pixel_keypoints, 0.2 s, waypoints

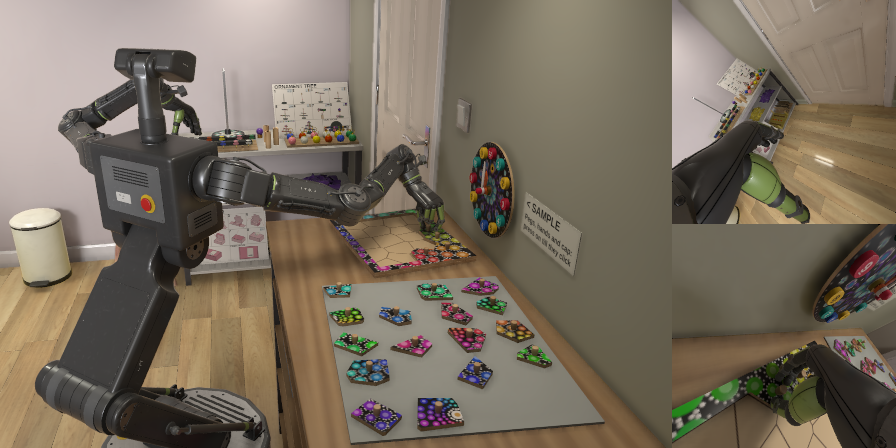R 278 5 1773, -1 92 39, 78 25 -58, 24, tips 15 27 125, 24 65 125, 7 67 125, -10 41 61, -21 40 56. L -494 -291 1952, 0 92 40, -49 34 -80, 96, tips 15 12 123, 21 -106 124, 4 -106 125, -13 -107 122, -28 -104 102. Base. Camera 748, 0 -92 -40

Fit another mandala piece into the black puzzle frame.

R594445500584498501598504498t500499500i500502500m500501500r500499503l501499503 L347313500 B500500500
